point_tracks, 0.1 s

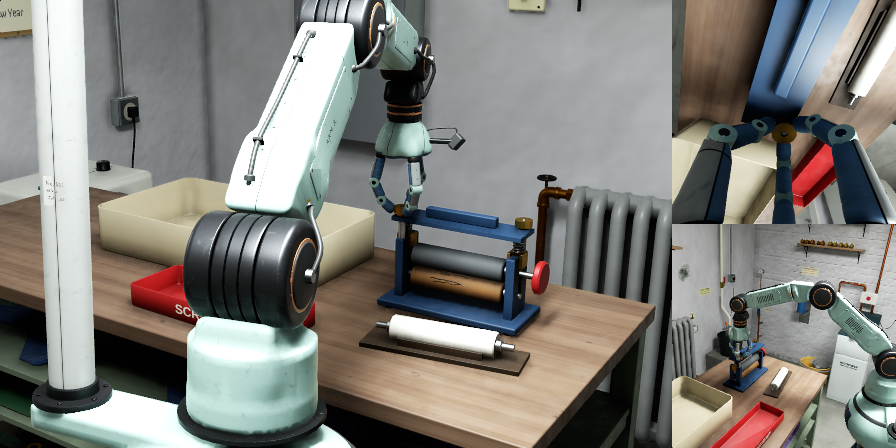R 115 -33 1615, 0 96 29, -63 23 -75, 23, tips 0 -19 146, 17 10 146, -17 9 147. Base. Camera 638, 0 -95 -30
0: (402.9, 135.8, 1.579)
1: (408.4, 201.5, 1.631)
2: (394.2, 206.8, 1.599)
3: (0.000, -0.019, 0.146)
4: (0.017, 0.010, 0.146)
5: (-0.017, 0.009, 0.147)
base: (0.000, 0.000, 0.000)

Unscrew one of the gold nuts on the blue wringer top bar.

0: (402.8, 135.5, 1.579)
1: (404.7, 201.8, 1.627)
2: (398.0, 205.8, 1.603)
3: (0.000, -0.007, 0.140)
4: (0.002, 0.000, 0.138)
5: (0.000, 0.001, 0.138)
